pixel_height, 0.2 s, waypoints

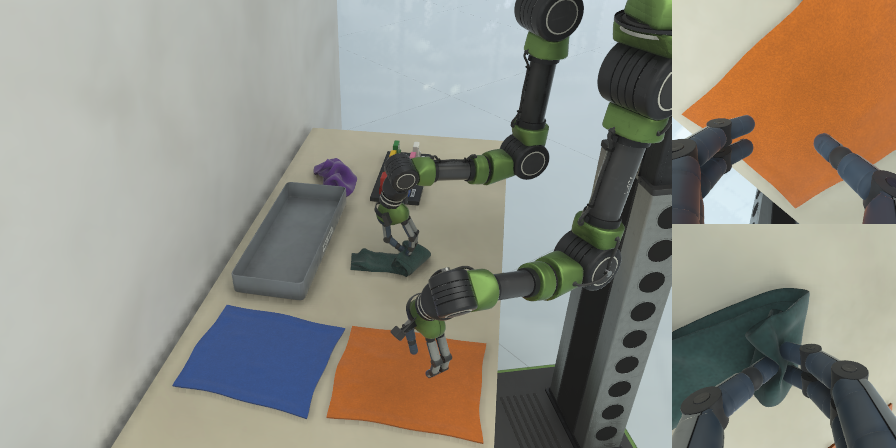R 153 1017 1399, 35 92 -15, 84 -38 -39, 1, tips 0 -13 145, 12 5 147, -12 5 147. L 144 963 936, 0 100 0, -51 0 86, 52, tips 0 35 145, 12 -34 147, -12 -34 147. Base. Camera 1080, -2 55 83, 100 4 0

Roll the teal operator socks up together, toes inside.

R397246061494488485499t500514495i500489495m500489495 L423358117500500500501t500501500i500499500m500501500 B500500500
